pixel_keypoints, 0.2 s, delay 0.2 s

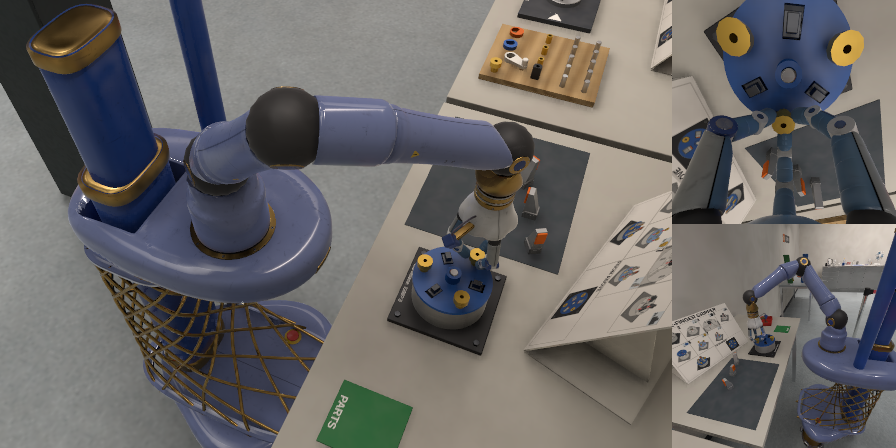R 241 51 1064, 2 62 78, -19 -77 61, 20, tips 0 -18 146, 16 8 147, -14 9 146. Base. Camera 1817, -2 -62 -78

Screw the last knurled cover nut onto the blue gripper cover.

R652476499635550505644537493t500512494i483491491m515489491 B500500500
